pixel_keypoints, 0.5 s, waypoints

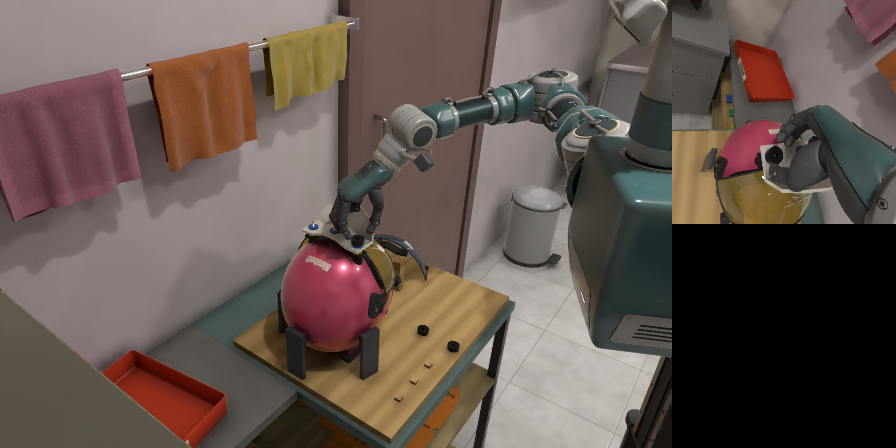R 45 11 1067, -1 87 50, -96 14 -25, 32, tips 15 23 124, 24 70 125, 7 71 125, -10 40 66, -21 39 59. Base. Camera 1639, 0 -87 -50

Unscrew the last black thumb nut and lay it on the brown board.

R523435507532514506511520508t500505500i500495500m500495500r500500499l500500499 B500500500
